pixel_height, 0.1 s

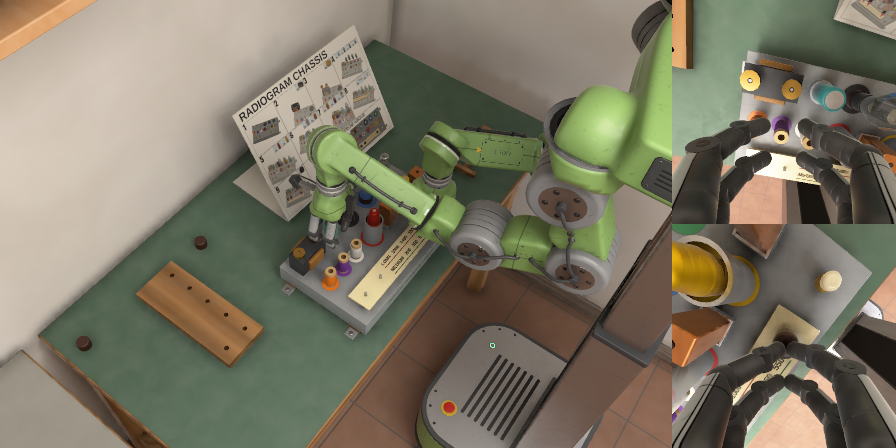R 213 1232 902, -2 100 -1, 100 2 -5, 0, tips 19 -6 147, 18 10 147, -18 7 148, -18 -7 148. L 0 1160 824, 0 100 0, 45 0 89, 25, tips 18 20 146, 18 -21 146, -18 -20 147, -18 20 146. Base. Camera 1341, 1 81 59, 100 -1 0

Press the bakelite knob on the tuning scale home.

R427220109498500499502t500494499i500500500m500504499r500496499 L330230179500500500509t500506500i500495500m500494500r500506500 B500500500
